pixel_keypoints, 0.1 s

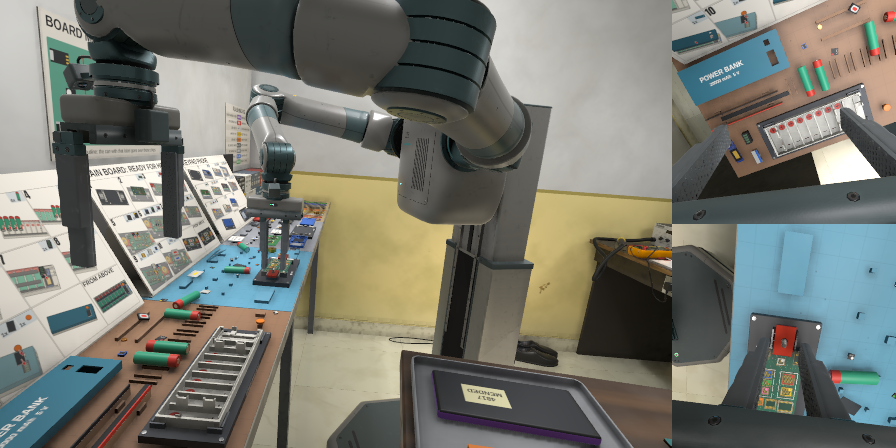R -154 98 918, -7 97 22, -100 -8 3, 34. L -253 20 464, -7 97 22, 27 -19 94, 128. Base. Camera 352, 7 -97 -21

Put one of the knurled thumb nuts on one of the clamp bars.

R439471528448541528426539527 L294377500 B500500500
